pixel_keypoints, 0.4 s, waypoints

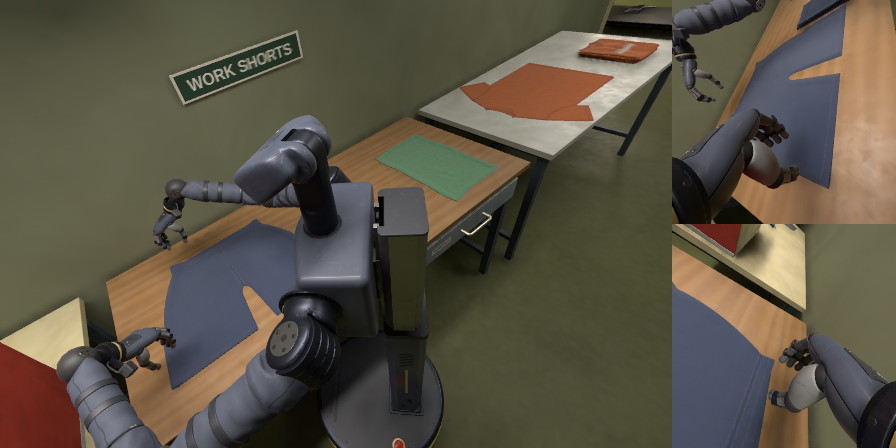R -592 70 1152, 16 71 69, -91 38 -18, 45, tips 15 17 124, 21 76 126, 4 77 125, -12 78 122, -28 80 109. L -480 364 867, 16 70 70, -24 71 -66, 45, tips 15 -17 124, 21 -77 126, 4 -77 126, -12 -77 122, -28 -80 109. Base. Camera 1013, -16 -71 -69

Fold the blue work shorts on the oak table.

R320515526346542525329553522t500500500i500500500m500500500l500500500 L310682517326723523342696507t500500500i500500500m500500500r500500500l500500500 B500500500
